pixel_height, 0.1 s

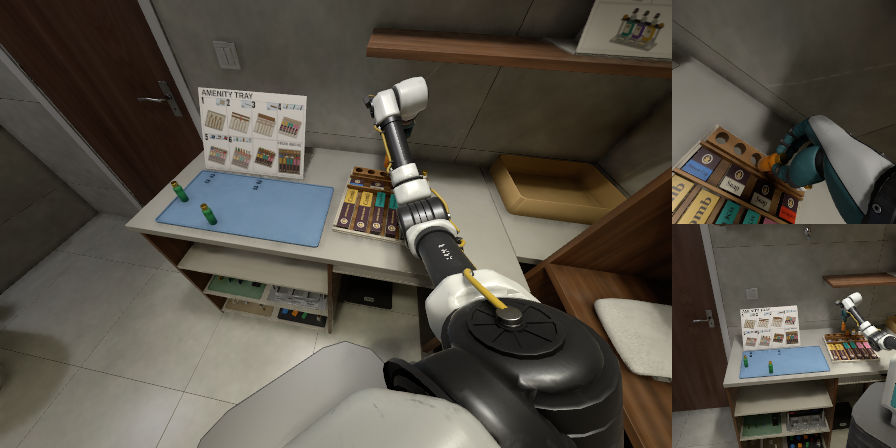R 194 400 692, 0 100 0, 23 0 97, 12, tips 15 32 125, 22 60 124, 4 59 123, -10 40 66, -22 39 59. Base. Head -32 47. Camera 579, 2 76 65, 100 -2 0

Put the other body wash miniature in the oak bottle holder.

R389146179500500498488t500505499i500498499m500498499r500500500l500500500 B500500500
